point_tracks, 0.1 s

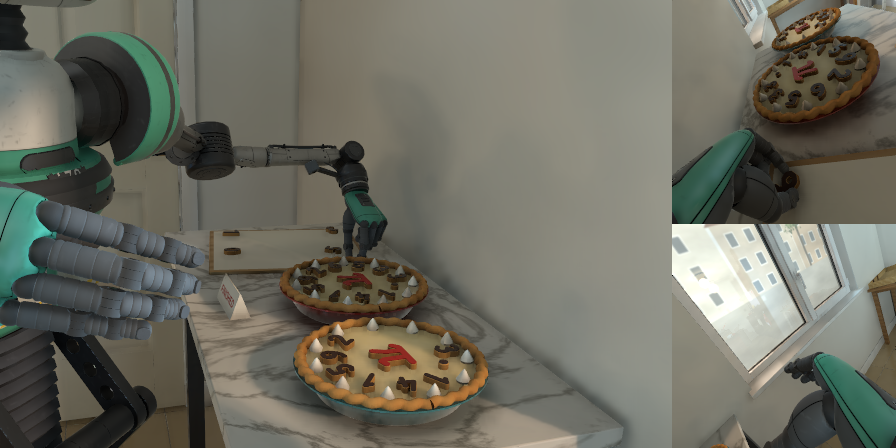R -139 18 468, 62 22 75, 75 13 -65, 96, tips 15 -12 123, 21 106 124, 4 106 125, -13 107 122, -28 104 102. L 38 68 1454, -16 97 19, -54 -25 80, 10, tips 15 -30 124, 15 -66 125, 6 -44 63, -10 -41 57, -21 -41 52. Base. Camera 473, 3 -96 -27
0: (-55.5, 208.8, 0.377)
1: (86.1, 237.4, 0.506)
2: (181.5, 264.2, 0.430)
3: (0.015, -0.012, 0.123)
4: (0.021, 0.106, 0.124)
5: (0.004, 0.106, 0.125)
6: (-0.013, 0.107, 0.122)
7: (-0.028, 0.104, 0.102)
10: (363.0, 199.8, 1.432)
11: (349.2, 253.4, 1.466)
12: (357.2, 257.4, 1.442)
13: (0.015, -0.030, 0.124)
14: (0.015, -0.066, 0.125)
15: (0.006, -0.044, 0.063)
16: (-0.010, -0.041, 0.057)
17: (-0.021, -0.041, 0.052)
base: (0.000, 0.000, 0.000)

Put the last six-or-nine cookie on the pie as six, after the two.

0: (-55.0, 208.7, 0.377)
1: (86.4, 237.3, 0.506)
2: (181.8, 264.2, 0.430)
10: (363.1, 197.6, 1.431)
11: (350.6, 251.9, 1.461)
12: (356.0, 254.6, 1.445)
13: (0.016, -0.037, 0.123)
14: (0.016, -0.059, 0.124)
15: (0.006, -0.045, 0.063)
16: (-0.011, -0.042, 0.057)
17: (-0.021, -0.040, 0.052)
